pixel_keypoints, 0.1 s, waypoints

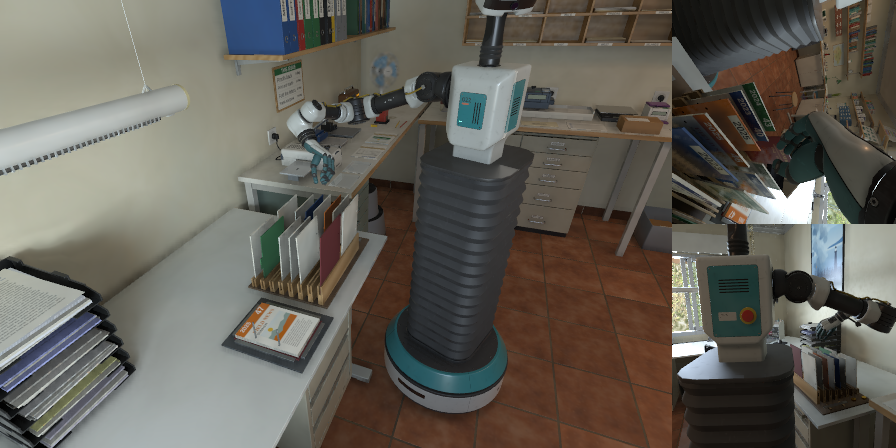R -54 -151 1288, -14 99 -5, 95 12 -28, 15, tips 15 32 124, 21 61 125, 4 61 126, -12 61 122, -27 64 109. Base. Camera 864, -4 -86 -51

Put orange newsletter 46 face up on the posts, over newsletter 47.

R489384500478433501489435499t500500499i500500500m500500499r500500500l500501500 B451483478
